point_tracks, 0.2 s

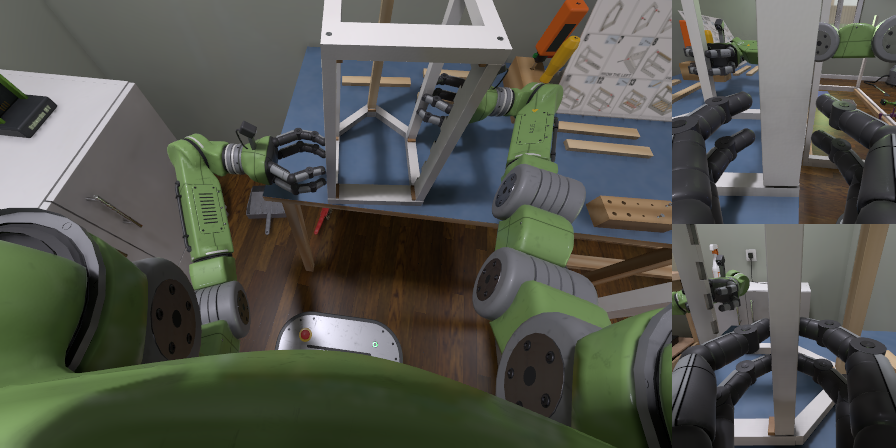R 198 -278 599, -100 -4 1, 4 -91 42, 15, tips 18 -15 144, 18 16 145, -18 15 145, -18 -15 145. L -32 -124 534, 100 3 -1, -3 90 -44, 53, tips 19 34 146, 18 -35 147, -18 -35 146, -18 34 146. Base. Camera 548, 0 -44 -90
0: (477.2, 100.6, 0.598)
1: (424.1, 104.4, 0.592)
2: (422.5, 93.4, 0.606)
3: (0.018, -0.015, 0.144)
4: (0.018, 0.016, 0.145)
5: (-0.018, 0.015, 0.145)
6: (-0.018, -0.015, 0.145)
10: (258.8, 159.1, 0.534)
11: (317.7, 176.0, 0.517)
12: (319.9, 146.8, 0.550)
13: (0.019, 0.034, 0.146)
14: (0.018, -0.035, 0.147)
15: (-0.018, -0.035, 0.146)
16: (-0.018, 0.034, 0.146)
base: (0.000, 0.000, 0.000)

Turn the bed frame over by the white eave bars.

0: (474.7, 104.5, 0.607)
1: (422.0, 106.4, 0.604)
2: (421.1, 100.0, 0.613)
3: (0.018, 0.020, 0.121)
4: (0.018, -0.033, 0.106)
5: (-0.018, -0.035, 0.105)
6: (-0.018, 0.035, 0.105)
10: (241.0, 149.9, 0.546)
11: (298.3, 164.6, 0.531)
12: (301.2, 139.9, 0.561)
13: (0.019, 0.029, 0.146)
14: (0.018, -0.030, 0.147)
15: (-0.018, -0.030, 0.146)
16: (-0.018, 0.029, 0.146)
